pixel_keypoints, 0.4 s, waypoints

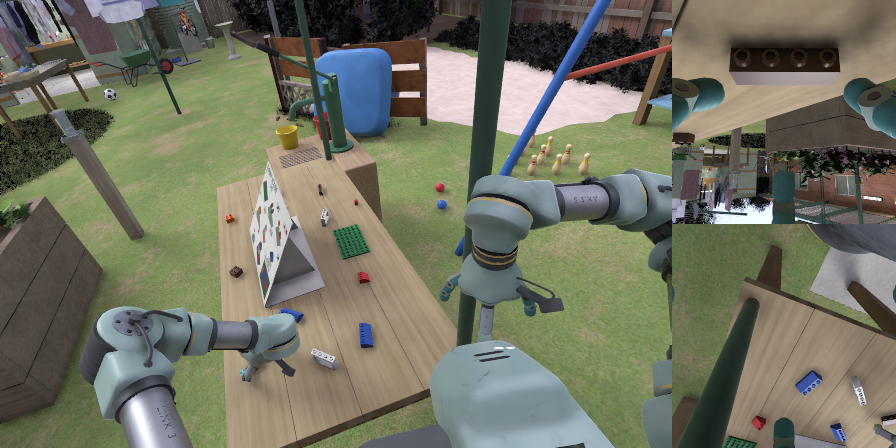R 255 166 606, 16 79 60, -97 22 -3, 142, tips 0 -82 147, 71 41 147, -71 41 147. L -222 323 899, -45 41 79, -12 85 -51, 86, tips 0 51 147, 44 -26 147, -44 -26 147. Base. Camera 802, -16 -78 -60

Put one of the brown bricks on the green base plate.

R653569499691626499601658499 L428684512408727509419659513t500500500i500500500m500500500
